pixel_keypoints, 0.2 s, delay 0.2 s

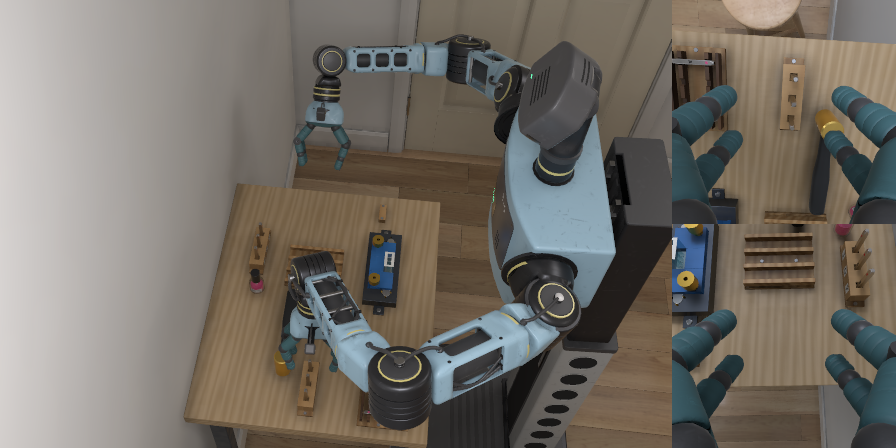R -33 -141 1843, -9 97 24, -99 -11 7, 63, tips 19 -40 131, 19 40 131, -19 40 131, -19 -40 131. L -43 252 1567, -2 76 65, -100 -6 3, 63, tips 19 40 131, 19 -40 131, -19 -40 131, -19 40 131. Base. Camera 1606, 0 -57 -82

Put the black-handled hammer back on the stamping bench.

done
